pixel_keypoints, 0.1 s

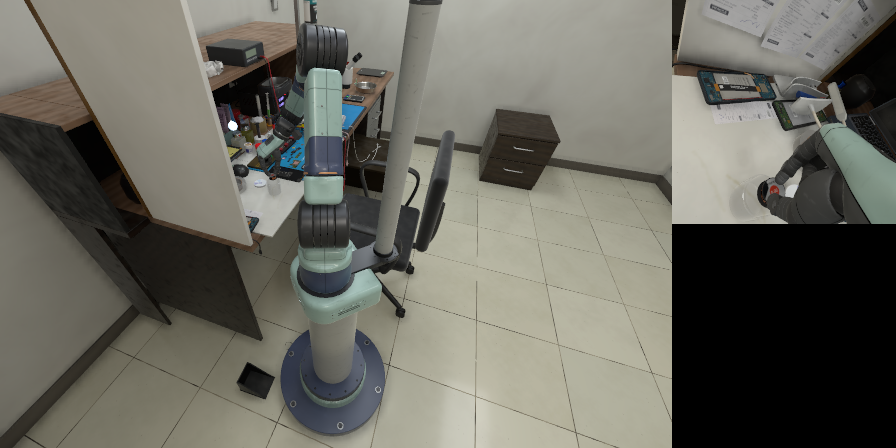R -242 -195 1096, -1 73 68, -91 28 -31, 3, tips 15 34 125, 16 59 126, 7 44 66, -10 42 59, -22 41 53. Camera 698, 0 -73 -68

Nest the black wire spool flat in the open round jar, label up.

R430377501437421499433422502t501505499i501495498m500500500r500500501l500499501
